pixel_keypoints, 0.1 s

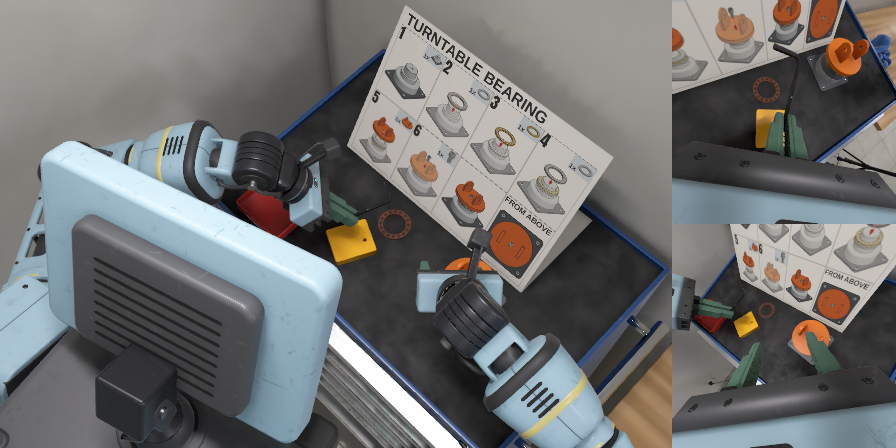R 165 68 1222, 0 -24 97, 100 1 0, 60. L 22 -13 1383, 67 39 63, 7 82 -57, 4. Base. Camera 1332, -6 -45 -89

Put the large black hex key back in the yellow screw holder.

R623605500585566500639568500 L466457495516503500512491499
